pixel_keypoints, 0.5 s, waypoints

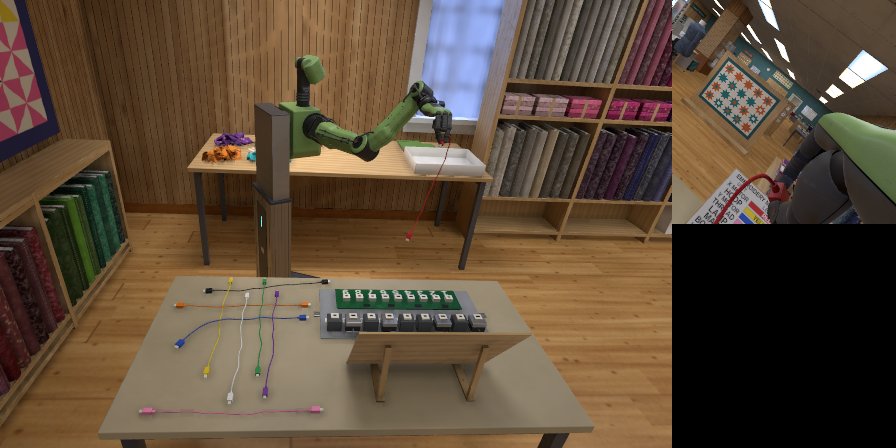R 355 -279 1345, 3 100 -4, 29 -5 -96, 5, tips 15 33 124, 15 61 125, 7 45 63, -10 44 56. Base. Camera 1801, 6 -88 -47

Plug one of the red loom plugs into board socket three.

R603321499603374496606372503t501509497i501491497m500499501r500500500 B543499458
